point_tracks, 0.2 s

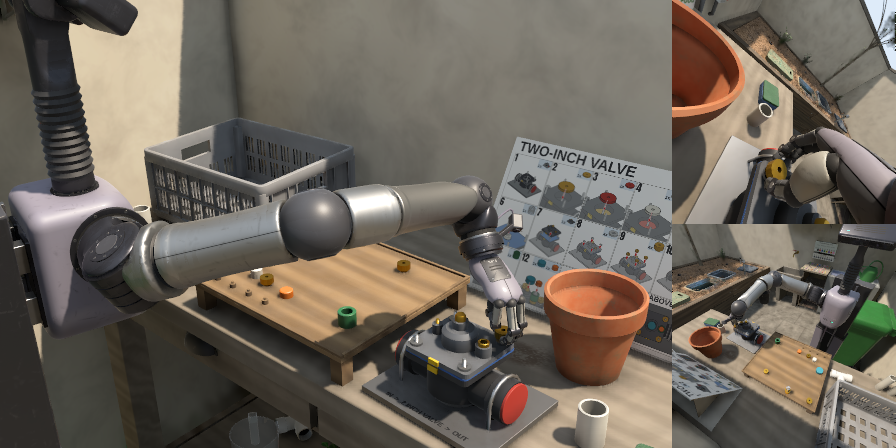R 247 158 1169, 4 90 43, 34 39 -85, 18, tips 11 23 104, 20 54 105, 5 55 104, -8 34 51. Base. Camera 768, -4 -91 -42
0: (507.2, 258.2, 1.117)
1: (495.9, 323.6, 1.185)
2: (509.4, 336.8, 1.152)
3: (0.011, 0.023, 0.104)
4: (0.020, 0.054, 0.105)
5: (0.005, 0.055, 0.104)
6: (-0.008, 0.034, 0.051)
base: (0.000, 0.000, 0.000)

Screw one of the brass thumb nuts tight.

0: (507.3, 258.0, 1.118)
1: (502.7, 325.8, 1.180)
2: (502.8, 334.4, 1.159)
3: (0.013, 0.034, 0.101)
4: (0.019, 0.050, 0.104)
5: (0.005, 0.051, 0.103)
6: (-0.008, 0.034, 0.050)
